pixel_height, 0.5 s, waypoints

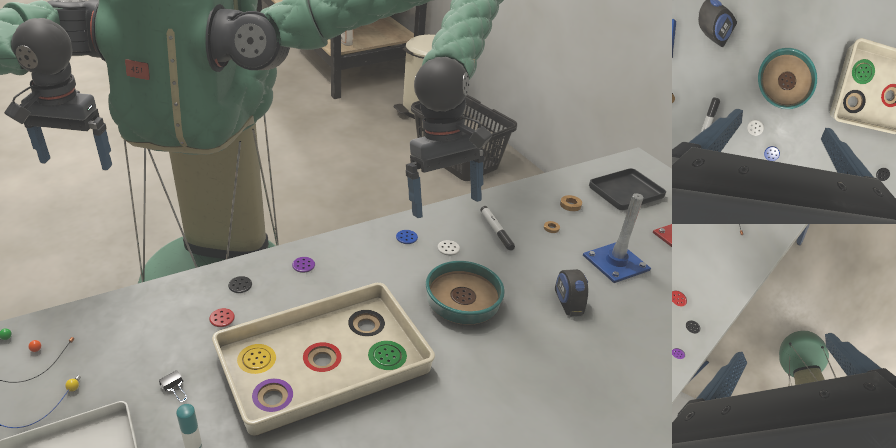R -469 624 1006, 0 100 0, -98 0 20, 110. L 192 682 951, 11 96 -24, -91 0 -40, 110. Camera 852, 0 61 79, 100 1 0

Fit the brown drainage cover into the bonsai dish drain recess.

R074158228500500500500 L446198172501500500500
